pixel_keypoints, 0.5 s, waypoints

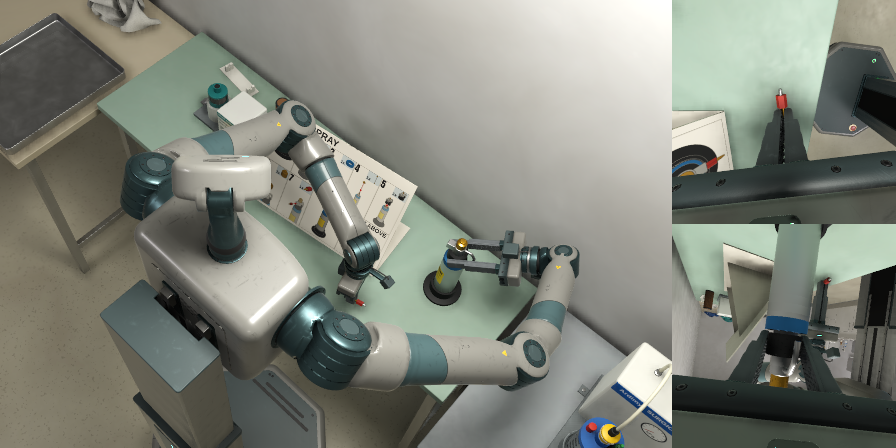R 292 73 1797, -93 -7 37, -26 82 -50, 46. L 41 193 1915, -7 51 86, -46 75 -48, 3. Base. Camera 1761, 7 -51 -86

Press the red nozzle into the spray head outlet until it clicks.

R665549500619530498615556502 L538550461534579469537571466 B500500500
